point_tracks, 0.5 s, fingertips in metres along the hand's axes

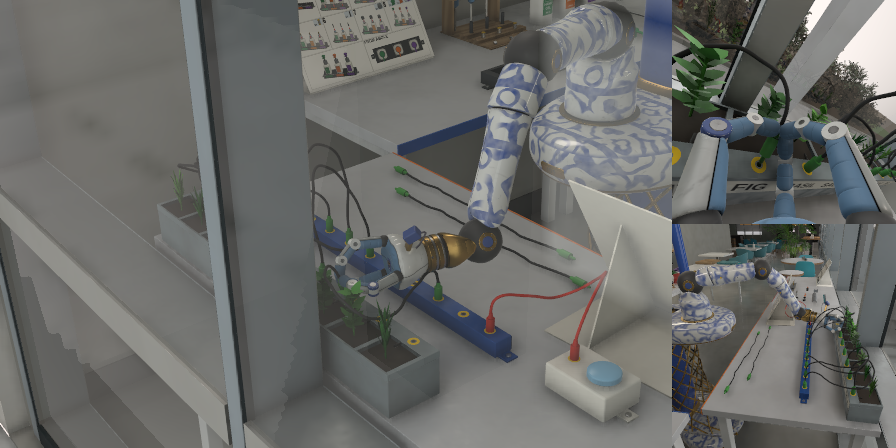R 2 85 1735, -95 23 -23, -31 -50 81, 2, tips 0 -14 133, 2 2 135, -9 7 132. Base. Camera 1013, -5 -88 -47
0: (405.6, 258.3, 1.762)
1: (338.4, 279.6, 1.726)
2: (334.0, 272.1, 1.744)
3 thumb: (0.000, -0.014, 0.133)
4 index: (0.002, 0.002, 0.135)
5 middle: (-0.009, 0.007, 0.132)
base: (0.000, 0.000, 0.000)

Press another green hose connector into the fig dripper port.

0: (413.7, 258.2, 1.770)
1: (346.9, 279.0, 1.734)
2: (342.9, 273.2, 1.751)
3 thumb: (0.000, -0.004, 0.127)
4 index: (-0.010, -0.006, 0.123)
5 middle: (0.001, -0.001, 0.125)
